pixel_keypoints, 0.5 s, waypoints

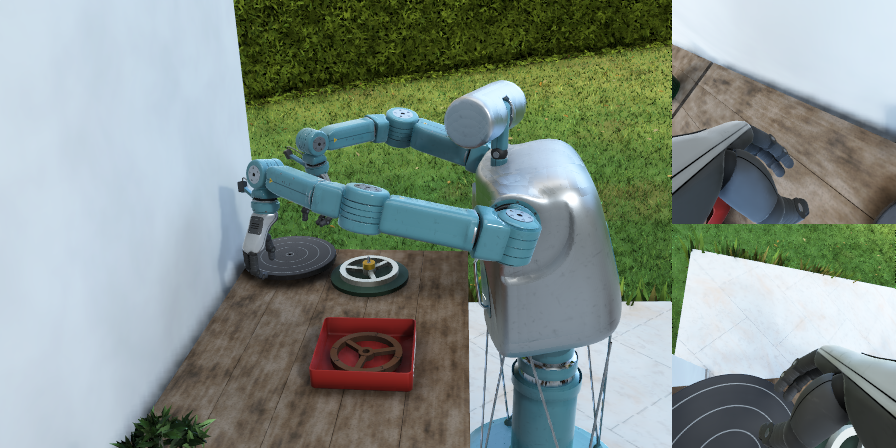R -62 -14 1854, -35 94 6, 73 23 64, 38, tips 15 20 124, 24 73 125, 6 73 125. L -165 94 1585, 24 69 68, 38 -71 59, 38, tips 15 -21 125, 24 -74 125, 6 -73 125. Base. Camera 800, -6 -92 -38

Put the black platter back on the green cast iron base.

R466426551459479523464491535t500500500i500500500m500501500 L431524541443535552441571557t500500500i500500500m500500500 B500499500
